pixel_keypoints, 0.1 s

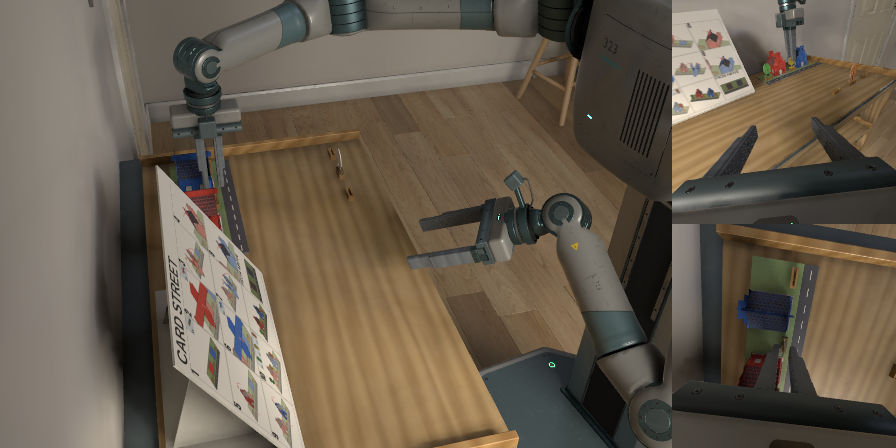R -246 -88 1458, 0 79 62, 97 -14 19, 18. L 154 34 1316, -87 17 47, 29 -59 75, 100. Base. Camera 908, 0 -79 -62

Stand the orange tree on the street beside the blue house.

R370343491367424492385420492 L647510500590497500577558500 B500500500
